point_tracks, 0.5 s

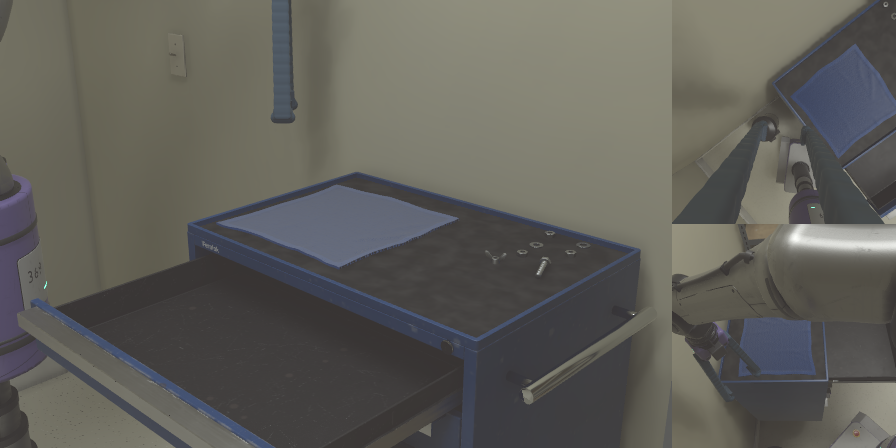R -108 -247 1816, 1 94 35, 0 35 -94, 89. Camera 1530, -2 -94 -35
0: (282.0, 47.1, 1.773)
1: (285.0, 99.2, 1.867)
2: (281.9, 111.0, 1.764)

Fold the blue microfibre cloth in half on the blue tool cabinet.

0: (324.5, 81.1, 1.760)
1: (325.8, 135.0, 1.830)
2: (325.7, 142.3, 1.774)
